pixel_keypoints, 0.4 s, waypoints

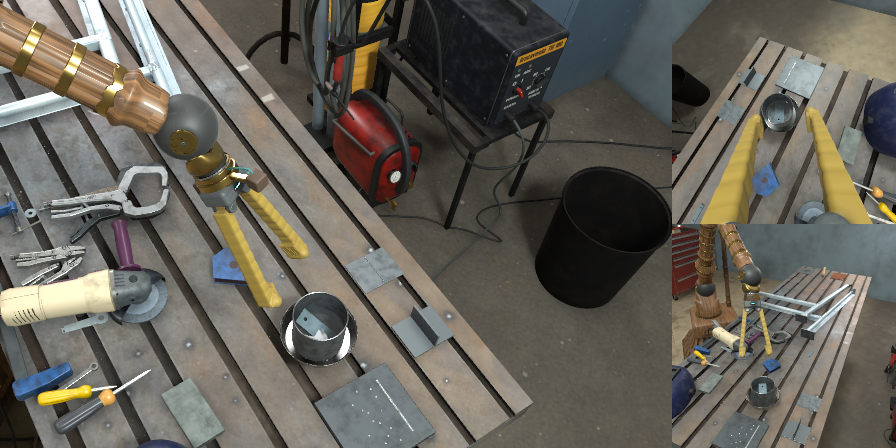R -92 84 1223, 40 70 59, -39 71 -59, 88. Camera 1247, 9 -61 -79

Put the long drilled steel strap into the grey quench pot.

R394486495452510503411615478
